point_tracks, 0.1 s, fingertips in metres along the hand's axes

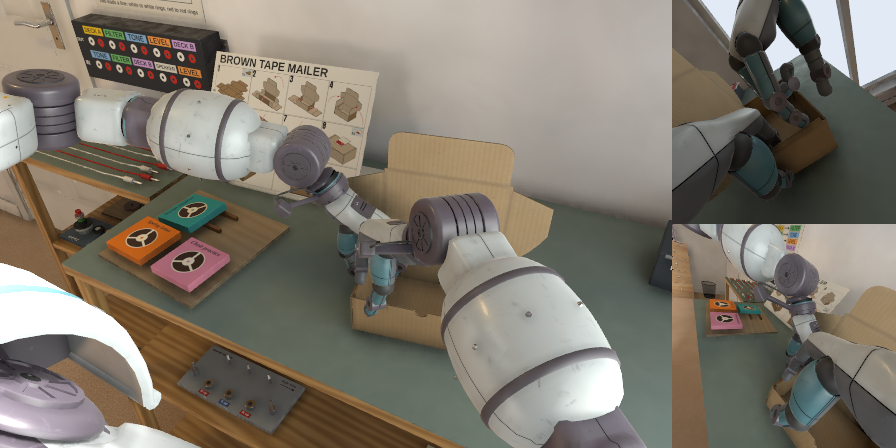R 48 102 879, -21 77 60, -19 -64 75, 27, tips 22 25 153, 22 91 155, 9 54 93. L 63 96 1000, 7 80 60, -94 -15 30, 9, tips 22 -43 151, 30 -73 154, 6 -73 154. Base. Camera 710, -6 -80 -59
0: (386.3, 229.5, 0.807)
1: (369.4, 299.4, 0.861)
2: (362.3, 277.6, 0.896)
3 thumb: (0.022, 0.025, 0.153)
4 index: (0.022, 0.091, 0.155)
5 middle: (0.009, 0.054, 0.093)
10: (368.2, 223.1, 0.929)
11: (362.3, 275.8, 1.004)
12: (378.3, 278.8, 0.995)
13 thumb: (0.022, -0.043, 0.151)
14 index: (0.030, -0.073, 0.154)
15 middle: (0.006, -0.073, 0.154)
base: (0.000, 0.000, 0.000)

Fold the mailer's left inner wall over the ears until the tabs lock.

0: (384.0, 231.8, 0.811)
1: (367.3, 301.2, 0.865)
2: (360.3, 279.5, 0.900)
4 index: (0.021, 0.091, 0.155)
10: (368.1, 223.0, 0.928)
11: (364.9, 276.2, 1.003)
12: (375.7, 278.2, 0.997)
13 thumb: (0.024, -0.063, 0.145)
14 index: (0.029, -0.055, 0.147)
15 middle: (0.006, -0.065, 0.149)
